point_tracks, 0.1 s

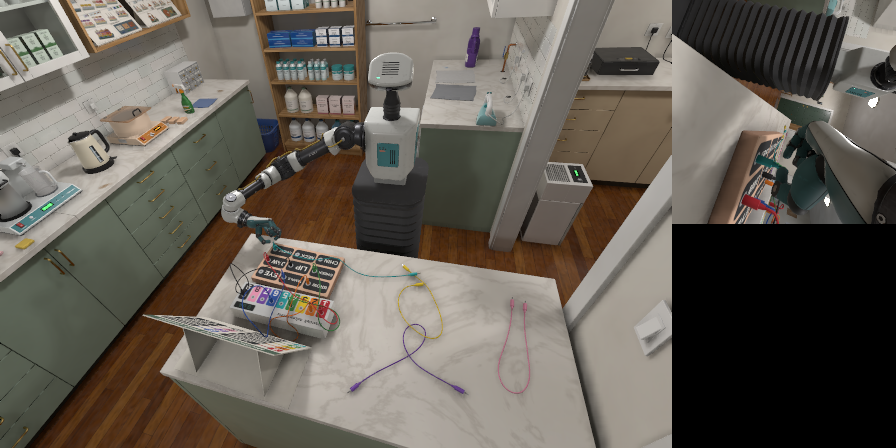R -264 77 1349, 48 84 -27, 87 -39 31, 6, tips 18 32 106, 18 62 108, 6 44 74, -10 40 66, -21 40 59. Base. Camera 1898, -9 -73 -68
0: (260.6, 217.6, 1.381)
1: (269.6, 242.5, 1.345)
2: (275.2, 240.0, 1.353)
3: (0.018, 0.032, 0.106)
4: (0.018, 0.062, 0.108)
5: (0.006, 0.044, 0.074)
6: (-0.010, 0.040, 0.066)
7: (-0.021, 0.040, 0.059)
base: (0.000, 0.000, 0.000)

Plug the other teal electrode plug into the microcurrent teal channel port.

0: (255.2, 207.7, 1.372)
1: (263.3, 233.0, 1.338)
2: (269.1, 230.6, 1.345)
5: (0.006, 0.044, 0.073)
7: (-0.021, 0.039, 0.060)
